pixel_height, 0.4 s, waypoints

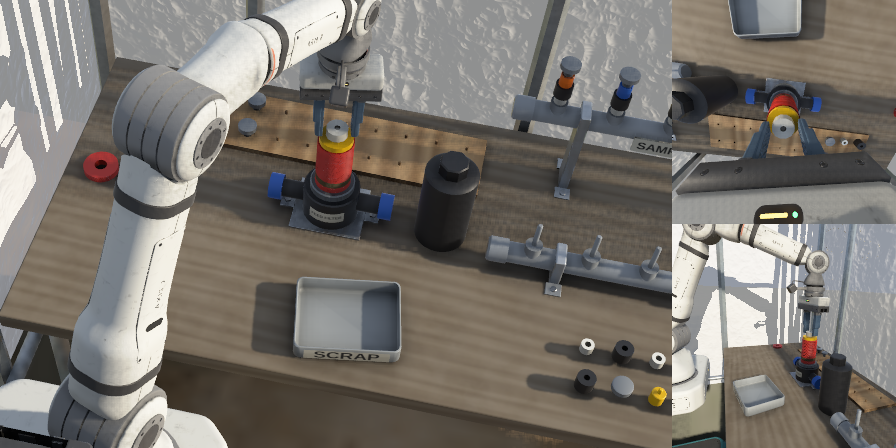R 72 1165 1080, 0 100 -1, -100 0 -2, 40. Camera 1354, 5 79 61, 100 -6 0

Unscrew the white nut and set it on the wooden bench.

R336125189500500500460
